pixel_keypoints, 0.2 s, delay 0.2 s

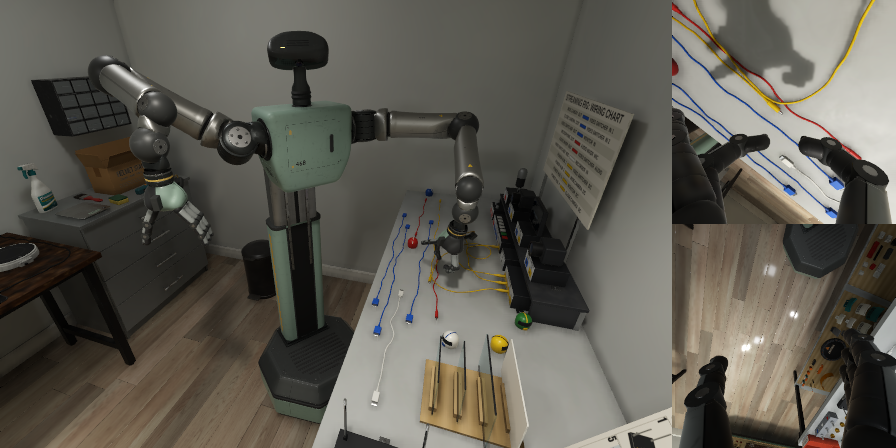R -401 34 810, 2 88 47, 100 -6 8, 126, tips 0 -75 145, 23 74 147, 0 74 147, -23 74 147. L 373 141 1131, -10 76 64, 27 64 -72, 28, tips 0 24 129, 23 -103 129, 0 -22 131, -23 -103 129. Base. Camera 764, -2 -89 -46

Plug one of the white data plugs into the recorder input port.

R329453500m500500500r500500500 L602523488594569484596552493t500500500i500500501m500501499r500500500 B500500500
